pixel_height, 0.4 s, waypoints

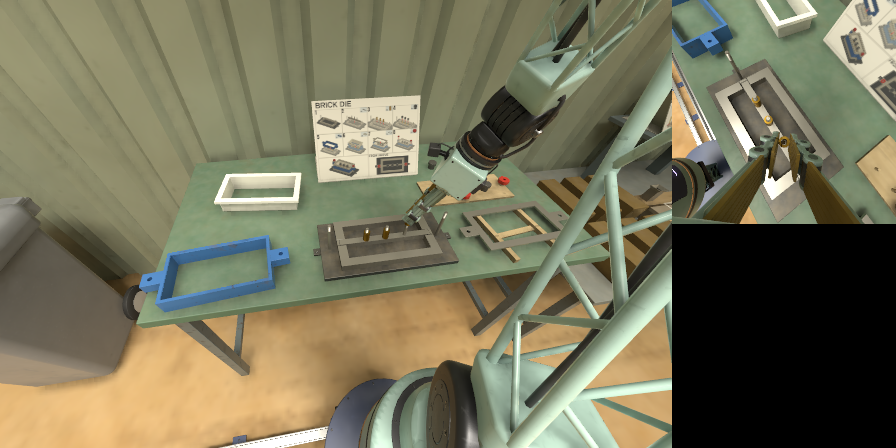R 220 514 501, -29 94 18, 53 0 85, 19. Base. Head -11 48. Camera 648, 0 74 67, 100 0 0

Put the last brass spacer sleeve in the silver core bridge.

R411216125500500500490 B500500501 E496500
